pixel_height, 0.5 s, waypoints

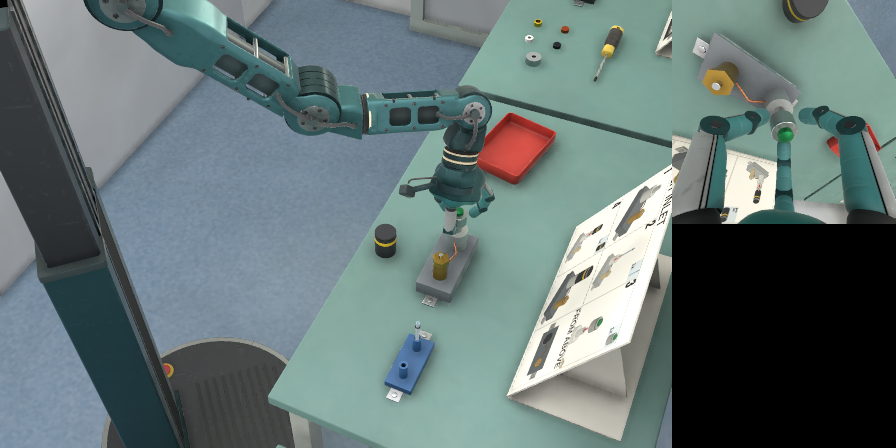R 171 1158 1046, 8 98 19, 34 -21 92, 41, tips 0 -28 152, 25 14 152, -26 15 152. Base. Camera 1272, -4 75 67, 100 5 0

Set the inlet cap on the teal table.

R457214113500500500486t500504500i492496500m506496500 B500500500
